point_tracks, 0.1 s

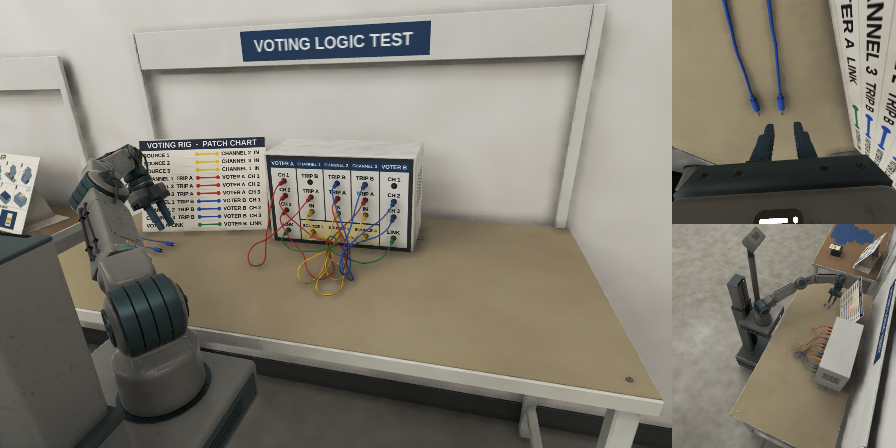R -522 0 1282, 47 87 12, 45 -35 82, 27. Base. Camera 544, -4 -92 -39
0: (143.6, 188.4, 1.268)
1: (158.1, 225.8, 1.263)
2: (170.2, 220.3, 1.302)
base: (0.000, 0.000, 0.000)

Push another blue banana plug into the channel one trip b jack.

0: (143.8, 189.5, 1.269)
1: (158.4, 226.9, 1.264)
2: (170.4, 221.4, 1.303)
